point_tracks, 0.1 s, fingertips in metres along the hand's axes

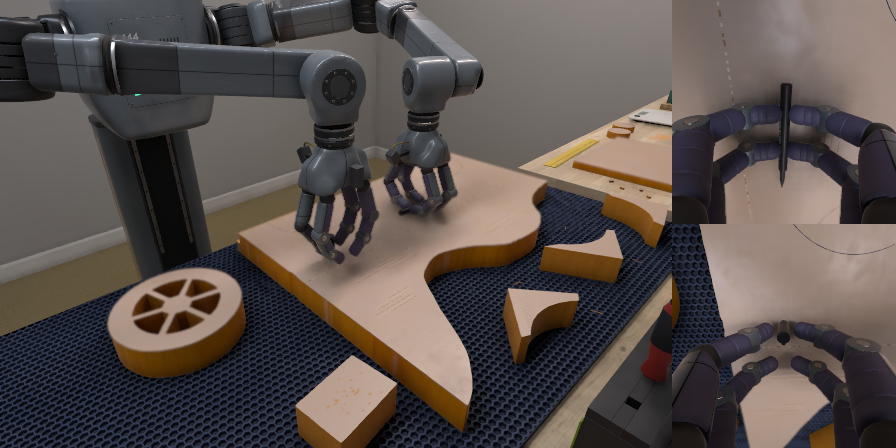R 4 36 718, 3 88 48, 77 -33 55, 21, tips 22 -20 176, 22 20 176, -22 17 175, -22 -17 175. L 171 -29 901, 3 88 48, -63 -36 69, 5, tips 22 13 155, 22 -12 155, -22 -12 155, -22 12 155. Camera 456, -3 -88 -48
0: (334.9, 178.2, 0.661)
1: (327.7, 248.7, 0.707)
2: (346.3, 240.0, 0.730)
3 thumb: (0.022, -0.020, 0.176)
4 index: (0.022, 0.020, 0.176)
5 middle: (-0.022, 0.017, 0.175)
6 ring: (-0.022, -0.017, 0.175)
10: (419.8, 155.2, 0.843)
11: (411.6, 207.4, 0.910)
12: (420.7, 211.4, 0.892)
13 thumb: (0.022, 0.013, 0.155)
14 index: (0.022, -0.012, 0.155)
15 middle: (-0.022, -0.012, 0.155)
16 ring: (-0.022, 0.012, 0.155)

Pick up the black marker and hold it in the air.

0: (335.3, 178.4, 0.660)
1: (328.4, 248.9, 0.707)
2: (346.5, 240.4, 0.729)
4 index: (0.022, 0.021, 0.176)
5 middle: (-0.022, 0.019, 0.175)
6 ring: (-0.022, -0.018, 0.175)
10: (419.8, 155.5, 0.844)
11: (412.5, 208.1, 0.908)
12: (419.8, 211.3, 0.894)
13 thumb: (0.022, 0.010, 0.154)
14 index: (0.022, -0.007, 0.153)
15 middle: (-0.022, -0.006, 0.152)
16 ring: (-0.022, 0.006, 0.152)
